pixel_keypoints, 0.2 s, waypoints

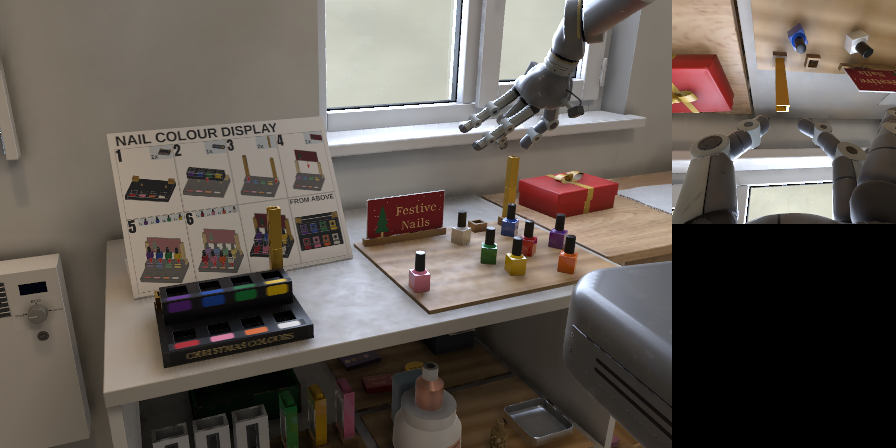R 389 -182 1229, -24 70 67, -91 7 -40, 38, tips 0 -32 176, 30 125 157, 0 29 178, -30 123 158. Camera 1260, -1 -94 -34

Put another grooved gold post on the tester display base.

R705310503689379504666380502t500500500i500500500m500500500r500502498
